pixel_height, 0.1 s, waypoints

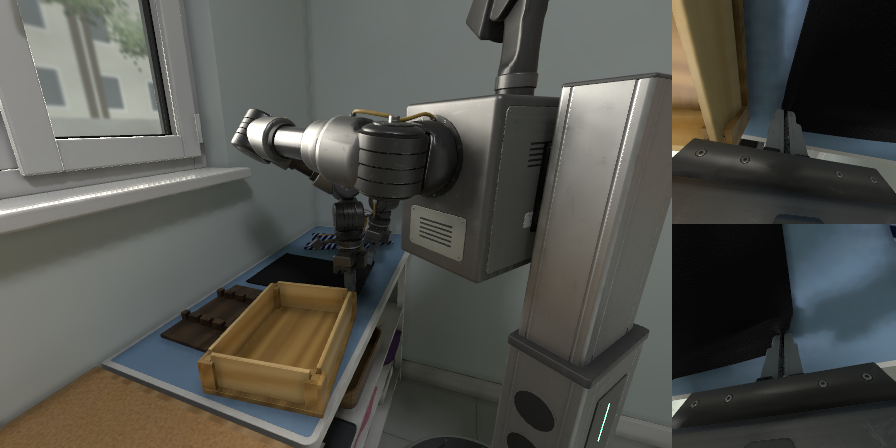R 104 414 938, -19 98 7, 38 0 93, 4. L 30 415 740, 2 100 0, 38 0 92, 4. Base. Camera 456, -1 29 96, 100 2 0

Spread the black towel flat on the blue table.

R381268016498501493496 L364301015501500502497 B500500500
